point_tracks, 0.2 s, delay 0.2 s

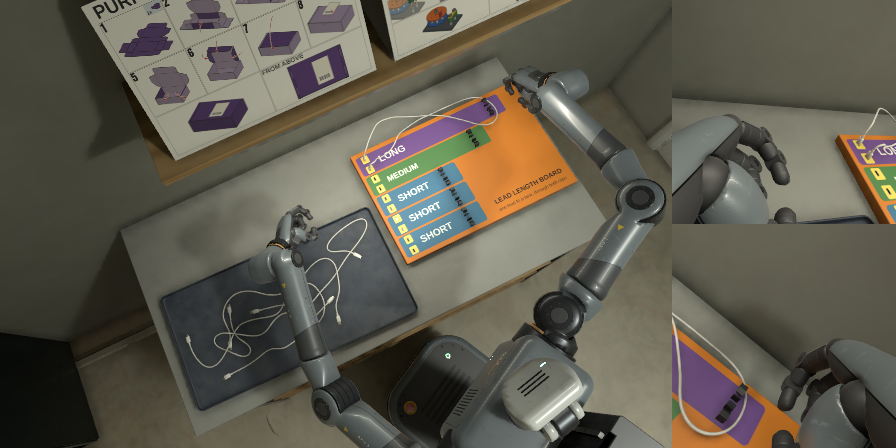R 514 -361 1516, 4 29 96, -48 -84 27, 7, tips 17 30 108, 25 63 109, 6 44 75, -13 41 67. L -61 1 1458, 75 -7 65, 45 78 -44, 9, tips 17 -29 108, 26 -65 109, 6 -44 75, -13 -40 67. Base. Camera 1508, -5 -29 -96
0: (528.5, 72.4, 1.401)
1: (518.2, 99.7, 1.512)
2: (512.8, 92.4, 1.520)
3: (0.017, 0.030, 0.108)
4: (0.025, 0.063, 0.109)
5: (0.006, 0.044, 0.075)
6: (-0.013, 0.041, 0.067)
10: (276.3, 226.4, 1.379)
11: (314.8, 227.4, 1.451)
12: (310.3, 219.1, 1.464)
13: (0.017, -0.029, 0.108)
14: (0.026, -0.065, 0.109)
15: (0.006, -0.044, 0.075)
16: (-0.013, -0.040, 0.067)
base: (0.000, 0.000, 0.000)

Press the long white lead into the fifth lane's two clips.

0: (506.5, 67.8, 1.442)
1: (496.6, 95.2, 1.553)
2: (494.5, 87.2, 1.561)
5: (0.006, 0.044, 0.074)
6: (-0.013, 0.041, 0.066)
10: (276.1, 226.4, 1.380)
11: (314.7, 227.4, 1.452)
12: (310.1, 219.0, 1.465)
14: (0.026, -0.066, 0.109)
16: (-0.013, -0.040, 0.066)
